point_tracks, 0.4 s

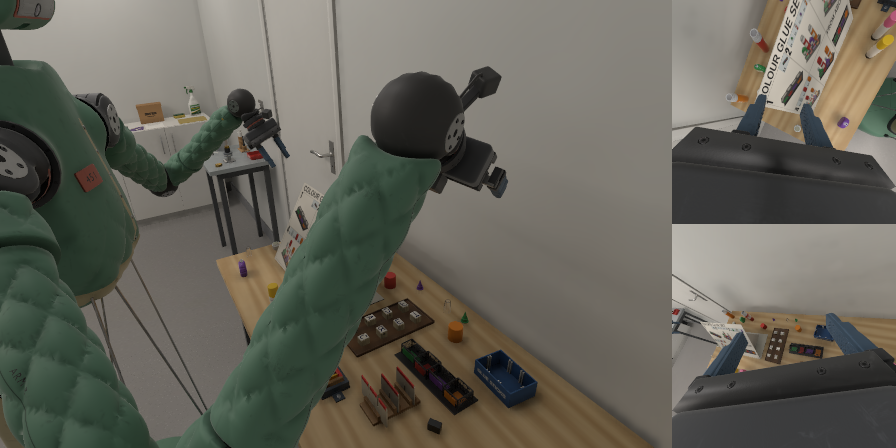R 173 -72 578, 46 13 88, 78 42 -47, 110. L -185 -211 1331, 54 81 22, -72 58 -37, 48. Base. Camera 756, -7 -90 -44
0: (436.9, 146.5, 0.472)
1: (417.0, 156.2, 0.608)
2: (501.5, 189.4, 0.547)
10: (256.7, 126.4, 1.305)
11: (270.0, 163.7, 1.318)
12: (286.2, 152.7, 1.343)
base: (0.000, 0.000, 0.000)

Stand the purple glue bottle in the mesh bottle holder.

0: (436.8, 146.3, 0.472)
1: (417.0, 156.0, 0.608)
2: (501.6, 189.2, 0.547)
10: (247.4, 155.5, 1.354)
11: (255.5, 192.4, 1.373)
12: (273.1, 183.2, 1.393)
